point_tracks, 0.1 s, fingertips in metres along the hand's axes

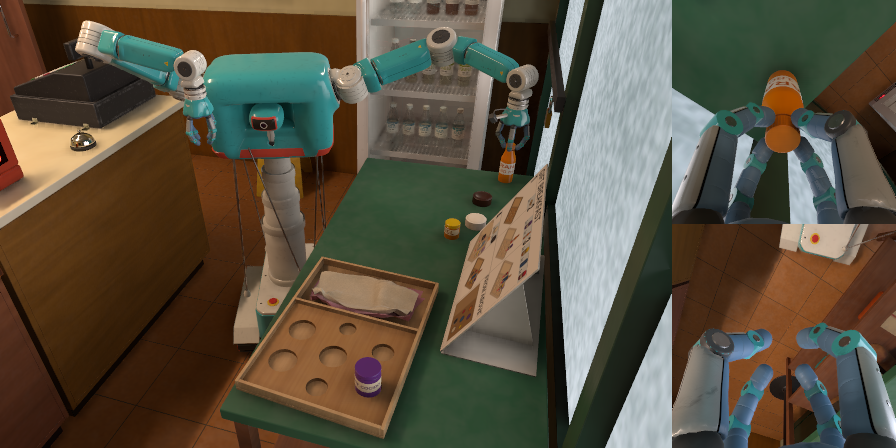R -389 -250 1521, 2 83 55, 84 28 -46, 32, tips 0 -22 123, 23 0 123, 0 23 123, -23 0 123. L 550 -250 1639, 2 83 56, -93 -19 31, 25, tips 0 17 124, 19 0 124, 0 -20 124, -19 0 124. Base. Camera 841, -3 -83 -55
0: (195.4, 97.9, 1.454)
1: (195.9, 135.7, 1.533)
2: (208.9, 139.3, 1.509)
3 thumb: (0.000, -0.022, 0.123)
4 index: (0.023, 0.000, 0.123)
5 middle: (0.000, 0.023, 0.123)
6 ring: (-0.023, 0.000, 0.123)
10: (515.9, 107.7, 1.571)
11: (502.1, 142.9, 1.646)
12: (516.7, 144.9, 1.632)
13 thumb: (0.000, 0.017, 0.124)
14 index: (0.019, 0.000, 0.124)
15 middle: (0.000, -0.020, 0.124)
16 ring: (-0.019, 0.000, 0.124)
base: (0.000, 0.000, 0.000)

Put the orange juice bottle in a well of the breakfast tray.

4 index: (0.023, 0.000, 0.124)
10: (515.9, 107.9, 1.571)
11: (504.7, 143.5, 1.643)
12: (514.0, 144.7, 1.634)
13 thumb: (0.000, 0.008, 0.119)
14 index: (0.008, 0.000, 0.118)
15 middle: (0.000, -0.006, 0.118)
16 ring: (-0.007, 0.000, 0.118)
